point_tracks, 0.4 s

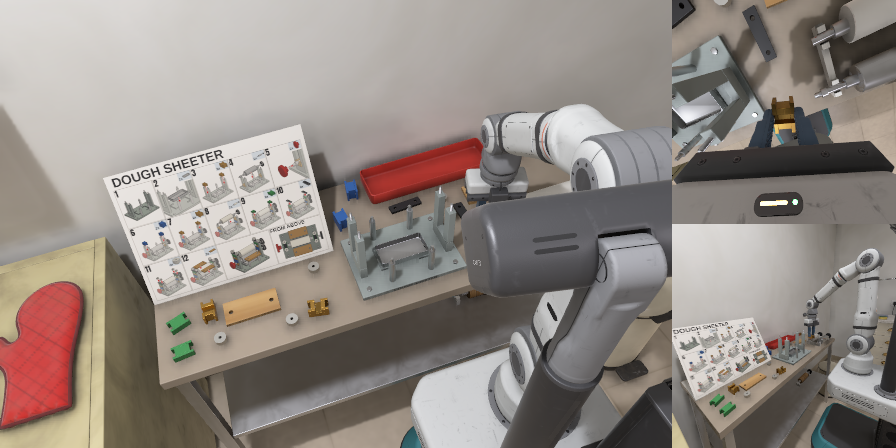R 321 -15 1064, 10 65 76, 99 -3 -11, 27. Base. Camera 1697, -10 -65 -75
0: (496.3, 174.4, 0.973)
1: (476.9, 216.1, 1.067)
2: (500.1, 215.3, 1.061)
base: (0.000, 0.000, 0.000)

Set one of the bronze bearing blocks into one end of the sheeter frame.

0: (471.0, 142.2, 0.933)
1: (460.2, 189.2, 1.023)
2: (470.0, 187.2, 1.024)
